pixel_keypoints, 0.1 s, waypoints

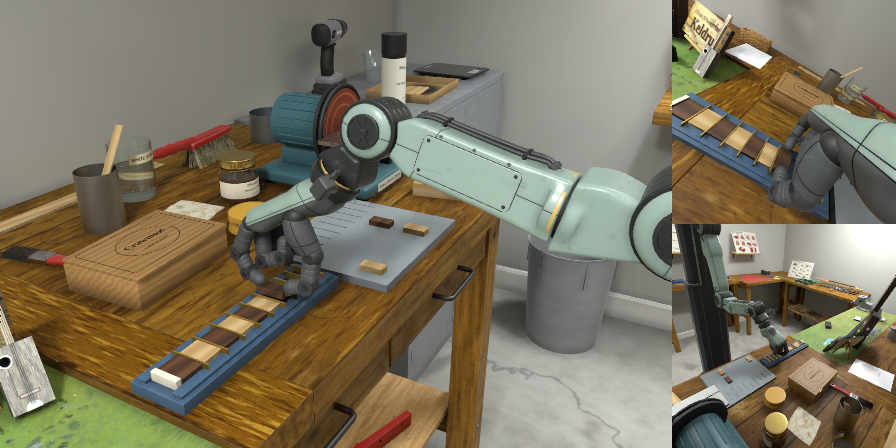R -81 89 856, -6 96 27, -86 -19 48, 19, tips 23 30 129, 23 82 130, 8 54 76, -13 51 68. Base. Camera 463, -2 -91 -41

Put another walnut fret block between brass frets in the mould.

R430478495446606509433601501t501508497i501491497m500500500r500499501 B500500500
